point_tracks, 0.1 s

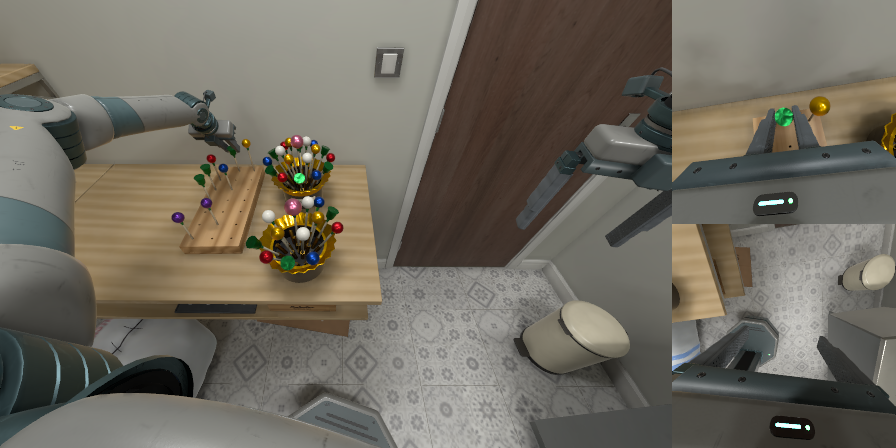R 395 8 418, 0 66 75, 96 21 -19, 128. L -389 -283 923, 1 10 99, 100 1 -2, 30. Base. Camera 644, 0 -67 -75
0: (631.6, 169.0, 0.329)
1: (520.0, 218.5, 0.432)
2: (619.1, 237.1, 0.405)
10: (215.0, 132.4, 0.804)
11: (237.7, 147.4, 0.923)
12: (224.3, 147.3, 0.924)
base: (0.000, 0.000, 0.000)

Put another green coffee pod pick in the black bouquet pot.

0: (631.9, 169.1, 0.329)
1: (520.0, 218.5, 0.432)
2: (619.1, 237.1, 0.405)
10: (214.2, 130.2, 0.798)
11: (237.0, 145.6, 0.917)
12: (223.7, 145.5, 0.918)
